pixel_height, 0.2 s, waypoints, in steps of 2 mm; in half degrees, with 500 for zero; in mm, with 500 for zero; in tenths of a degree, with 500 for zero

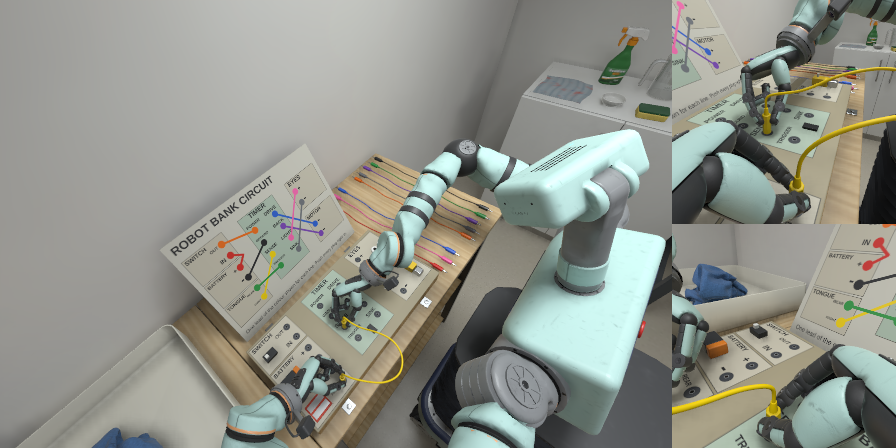R -41 671 268, -13 73 -67, -98 0 20, 0, tips 15 30 104, 15 48 105, 6 38 52. L -50 670 150, 71 70 1, 2 -1 -100, 0, tips 15 -31 104, 14 -48 104, 6 -38 52. Base. Camera 1568, -7 77 64, 100 9 0

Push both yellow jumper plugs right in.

R344321448500520500499t501522490i503478489m500500500 L340379448501465501499t502477490i504522489m500501501
